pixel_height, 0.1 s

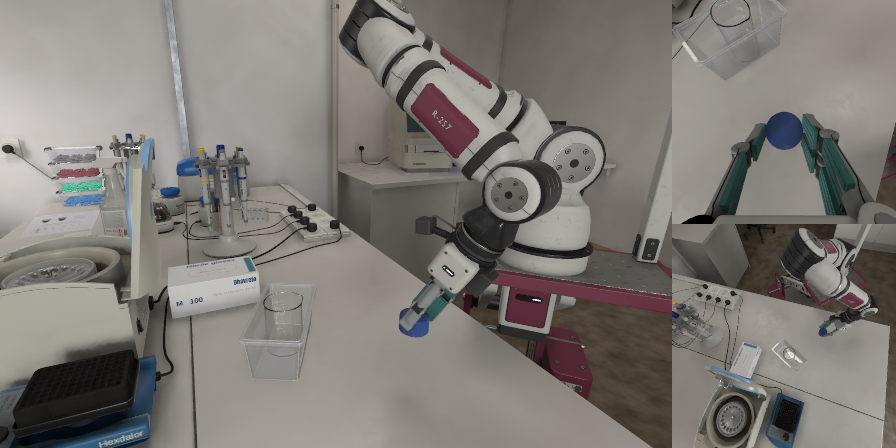R 132 307 505, -36 87 34, 67 -1 74, 45. Camera 431, 0 30 95, 100 0 0

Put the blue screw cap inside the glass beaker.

R418279176500500500491
